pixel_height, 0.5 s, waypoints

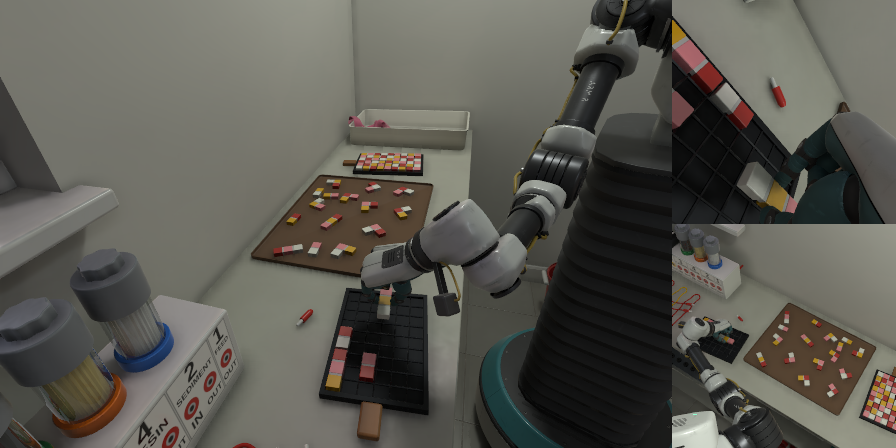R 56 468 476, 4 95 32, -98 -2 19, 9, tips 16 29 124, 16 61 126, 6 45 63, -10 43 56, -22 42 51. Base. Camera 526, -4 53 85, 100 7 0

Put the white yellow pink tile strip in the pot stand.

R381302054501500499491t501511497i501489497r500500500l500500500 B554510505
